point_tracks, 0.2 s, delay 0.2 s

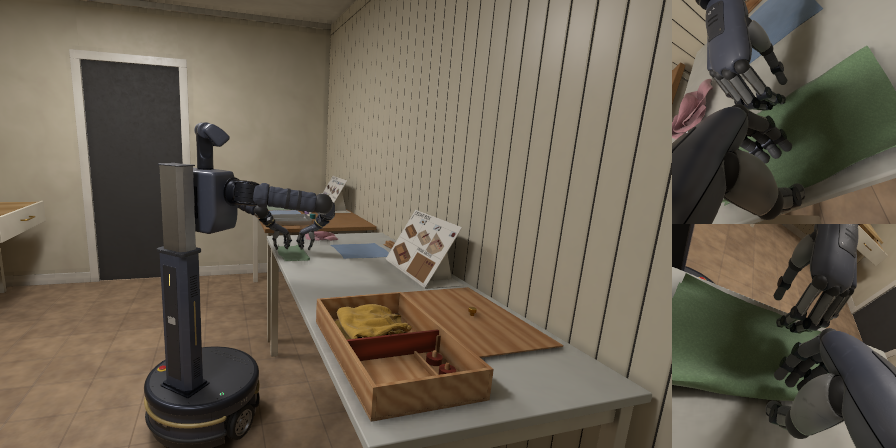R -163 125 2136, -9 97 21, -99 -12 12, 24, tips 15 28 124, 21 66 125, 4 67 125, -12 67 122, -28 69 109. L -287 122 2110, -2 98 22, -91 7 -40, 38, tips 15 -20 124, 21 -73 126, 4 -73 125, -12 -74 122, -28 -76 109. Base. Camera 605, 4 -98 -21
0: (306.2, 224.6, 2.110)
1: (308.6, 246.8, 2.133)
2: (300.6, 245.8, 2.138)
3: (0.015, 0.028, 0.124)
4: (0.021, 0.066, 0.125)
5: (0.004, 0.067, 0.125)
6: (-0.012, 0.067, 0.122)
7: (-0.028, 0.069, 0.109)
10: (280.7, 223.9, 2.084)
11: (275.5, 246.5, 2.098)
12: (286.1, 245.5, 2.121)
13: (0.015, -0.020, 0.124)
14: (0.021, -0.073, 0.126)
15: (0.004, -0.073, 0.125)
16: (-0.012, -0.074, 0.122)
17: (-0.028, -0.076, 0.109)
base: (0.000, 0.000, 0.000)

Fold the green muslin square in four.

0: (306.1, 227.5, 2.113)
1: (308.5, 249.7, 2.136)
2: (300.5, 248.7, 2.141)
3: (0.015, 0.027, 0.124)
5: (0.004, 0.066, 0.125)
10: (280.7, 227.6, 2.087)
11: (275.6, 250.1, 2.101)
12: (286.2, 249.0, 2.125)
